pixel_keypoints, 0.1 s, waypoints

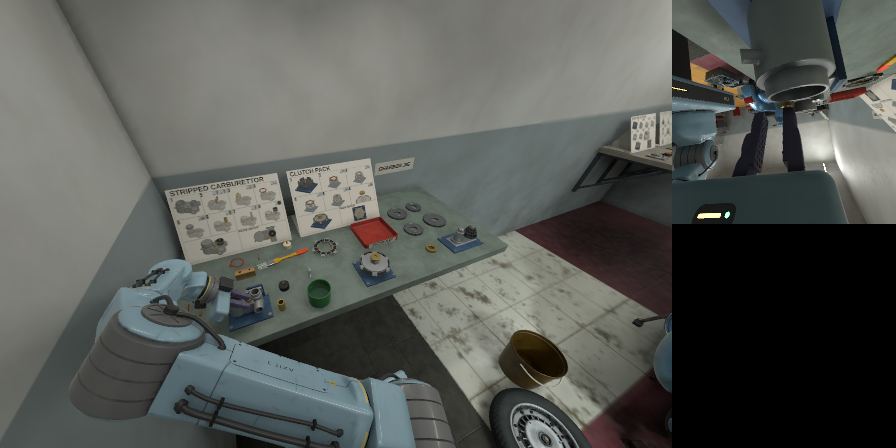R -268 219 659, 68 43 60, -30 -58 76, 19. Camera 1468, 0 -80 -60

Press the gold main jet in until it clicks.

R368593502408618502409602502
